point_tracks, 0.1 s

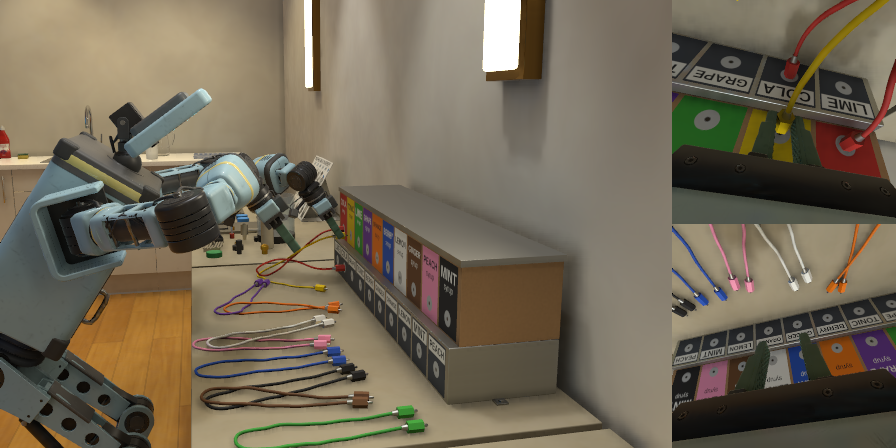R -100 47 1558, 57 78 28, -21 -18 96, 38. L 7 29 2025, 52 82 26, -19 -18 96, 19. Base. Camera 557, -1 -98 -19
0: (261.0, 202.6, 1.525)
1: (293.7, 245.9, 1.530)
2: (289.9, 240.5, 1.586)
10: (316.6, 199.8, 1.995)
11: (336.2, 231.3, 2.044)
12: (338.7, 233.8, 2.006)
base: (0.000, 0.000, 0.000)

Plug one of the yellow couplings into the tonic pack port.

0: (260.8, 202.6, 1.525)
1: (293.6, 245.9, 1.530)
2: (289.8, 240.5, 1.586)
10: (316.2, 199.7, 1.995)
11: (336.5, 231.8, 2.035)
12: (337.8, 233.1, 2.016)
